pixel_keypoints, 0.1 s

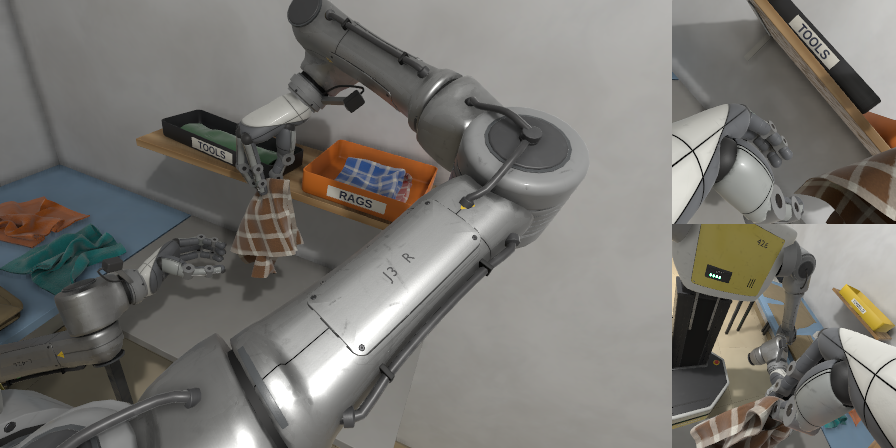R -119 -65 618, -15 84 53, -91 8 -40, 0, tips 17 40 134, 24 53 135, 8 53 136, -11 52 132. L -240 69 765, 95 5 30, 22 58 -79, 44, tips 14 -21 134, 25 -81 135, 7 -81 135, -12 -81 131. Base. Camera 752, 13 -81 -57

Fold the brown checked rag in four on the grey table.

R431332500t502523491i497487494m498492496r500500500 L318547500381567496382533503t500500500i500500500m500500500r500500500
